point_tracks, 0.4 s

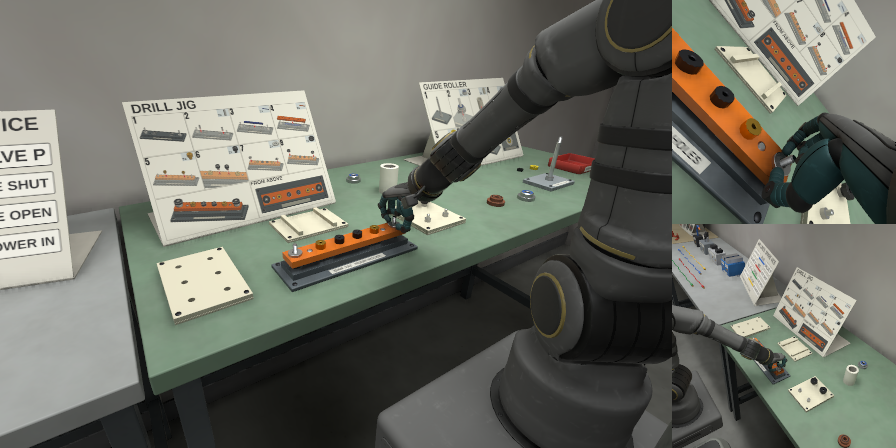R 117 5 738, -2 84 55, -52 -48 71, 11, tips 15 23 90, 15 55 92, 6 38 55. Base. Camera 369, 0 -90 -44
0: (399.6, 171.6, 0.672)
1: (397.3, 229.2, 0.727)
2: (387.8, 221.9, 0.749)
3: (0.015, 0.023, 0.090)
4: (0.015, 0.055, 0.092)
5: (0.006, 0.038, 0.055)
base: (0.000, 0.000, 0.000)

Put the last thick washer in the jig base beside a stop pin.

0: (399.7, 170.2, 0.671)
1: (397.7, 228.2, 0.725)
2: (387.6, 220.6, 0.748)
3: (0.014, 0.023, 0.090)
4: (0.015, 0.056, 0.092)
